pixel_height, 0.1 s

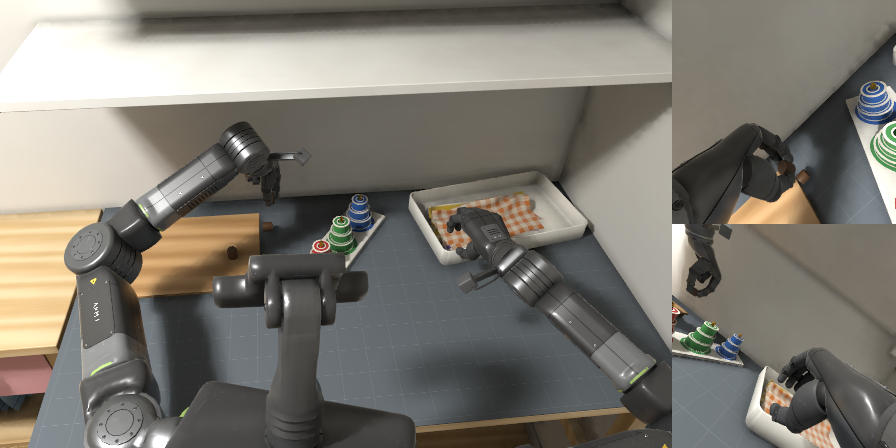R 245 748 792, -19 79 58, -24 -61 75, 30, tips 15 24 124, 21 69 125, 4 69 125, -13 70 122, -28 72 109. L -137 747 919, 0 100 0, -7 0 -100, 11, tips 15 -35 124, 24 -60 125, 5 -62 125, -10 -42 56, -22 -42 51. Base. Camera 855, 0 67 74, 100 -1 0

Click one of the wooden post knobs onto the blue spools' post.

R457238106500500500499t500500500i500501500m500500500r500500500l500500500 L290191116500500500489t502475490i497513495m500514493r500501500l501501501 B500500500
